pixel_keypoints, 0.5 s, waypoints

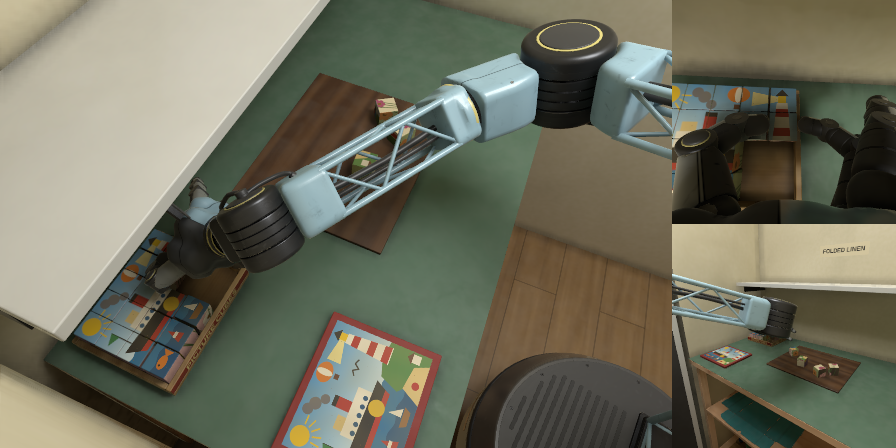R -268 35 777, -64 11 76, 43 -77 47, 35, tips 0 -30 156, 30 111 168, 0 28 160, -30 111 168. Camera 738, 1 -54 -84

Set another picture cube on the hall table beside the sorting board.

R422446518375484515394445517t500497501i500509493m500503500r500513490
